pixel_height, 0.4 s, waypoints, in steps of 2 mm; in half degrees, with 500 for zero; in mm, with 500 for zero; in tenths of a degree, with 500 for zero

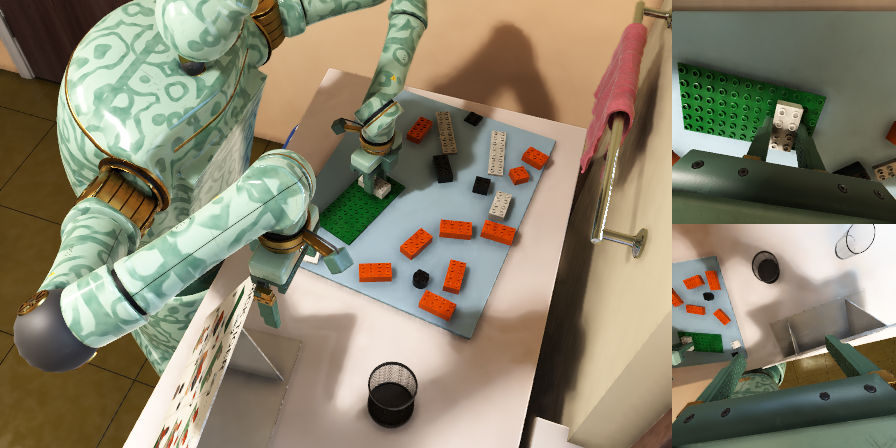R -81 816 480, 0 100 0, -38 0 -92, 110. L 55 1143 917, -1 100 0, 64 0 77, 30. Base. Camera 1868, -2 82 58, 100 2 0

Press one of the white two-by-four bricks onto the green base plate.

R290282526 L374182361500500500470 B500500500
